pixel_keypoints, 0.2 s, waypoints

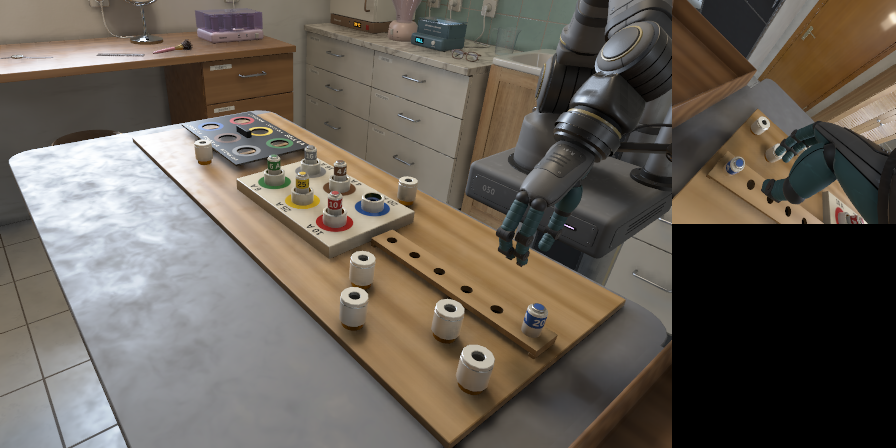R 217 26 522, -4 85 52, -86 23 -45, 33, tips 13 16 104, 20 62 105, 6 63 105. Base. Camera 408, 4 -86 -52

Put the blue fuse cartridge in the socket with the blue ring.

R746432484726569486696591483t500500500i500500500m500500500 B500500500
